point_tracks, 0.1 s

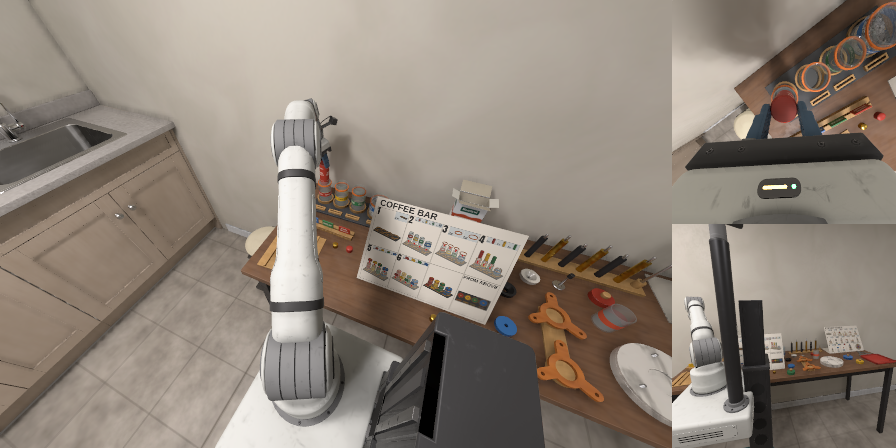R -52 -253 980, 20 54 82, 60 59 -54, 38. Base. Head -66 47. Camera 757, 0 -68 -73
0: (314.4, 136.8, 0.882)
1: (318.4, 158.1, 0.996)
2: (326.5, 164.5, 0.964)
base: (0.000, 0.000, 0.000)
head: (-1.149, 0.820)

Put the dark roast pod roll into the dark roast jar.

0: (314.9, 145.3, 0.906)
1: (319.4, 165.7, 1.017)
2: (326.0, 171.1, 0.991)
head: (-1.148, 0.820)
